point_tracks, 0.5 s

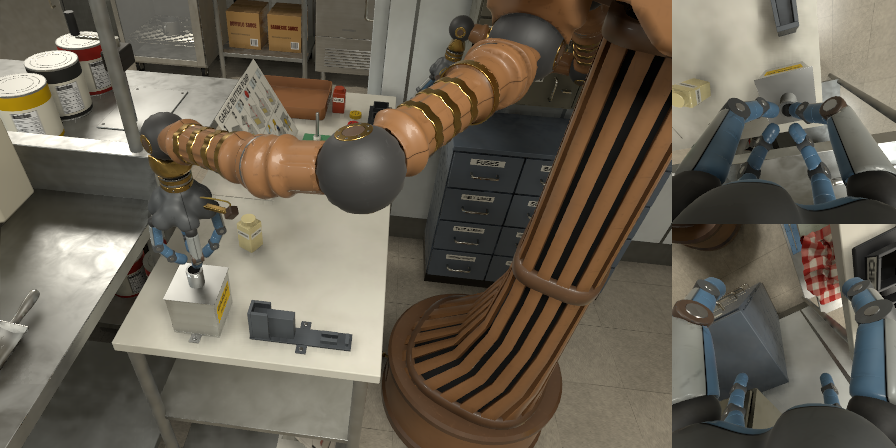R 379 -439 1799, -12 72 68, -24 -69 68, 195, tips 0 -110 179, 109 0 179, 0 109 179, -109 0 179. L -298 62 1025, -2 76 66, 43 60 -68, 28, tips 0 24 178, 23 0 178, 0 -24 178, -24 0 178. Base. Camera 926, 4 -76 -65
0: (447.0, 73.4, 1.717)
1: (449.8, 119.7, 1.726)
2: (427.1, 89.0, 1.873)
3: (0.000, -0.110, 0.179)
4: (0.109, 0.000, 0.179)
5: (0.000, 0.109, 0.179)
6: (-0.109, 0.000, 0.179)
10: (182.3, 208.2, 0.947)
11: (195.6, 260.0, 1.009)
12: (190.3, 245.4, 1.042)
13: (0.000, 0.024, 0.178)
14: (0.023, 0.000, 0.178)
15: (0.000, -0.024, 0.178)
16: (-0.024, 0.000, 0.178)
base: (0.000, 0.000, 0.000)

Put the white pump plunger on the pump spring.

0: (447.0, 73.5, 1.718)
1: (449.8, 119.7, 1.727)
2: (427.1, 89.1, 1.874)
10: (221.0, 166.6, 1.013)
11: (220.0, 217.5, 1.074)
12: (214.2, 202.9, 1.105)
13: (0.000, 0.025, 0.179)
14: (0.025, 0.000, 0.179)
15: (0.000, -0.025, 0.179)
16: (-0.025, 0.000, 0.179)
